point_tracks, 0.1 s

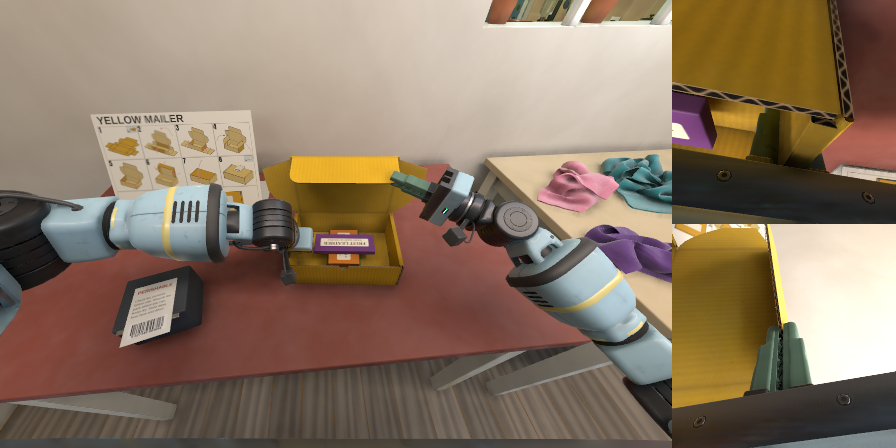R 122 -90 450, -87 -44 24, -1 -47 -88, 2. L -106 65 585, 2 31 95, -100 -3 3, 9. Base. Head 0 46. Camera 491, 0 -70 -72
0: (455.1, 203.4, 0.421)
1: (394.5, 181.7, 0.460)
2: (397.1, 174.7, 0.441)
10: (283.8, 236.2, 0.471)
11: (288.9, 247.7, 0.585)
12: (300.1, 248.0, 0.585)
base: (0.000, 0.000, 0.000)
head: (0.002, 0.803)

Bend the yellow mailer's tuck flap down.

0: (445.6, 211.8, 0.452)
1: (391.4, 185.7, 0.478)
2: (393.6, 182.0, 0.458)
10: (284.6, 238.1, 0.475)
11: (290.3, 249.1, 0.590)
12: (300.5, 249.5, 0.589)
head: (-0.001, 0.803)
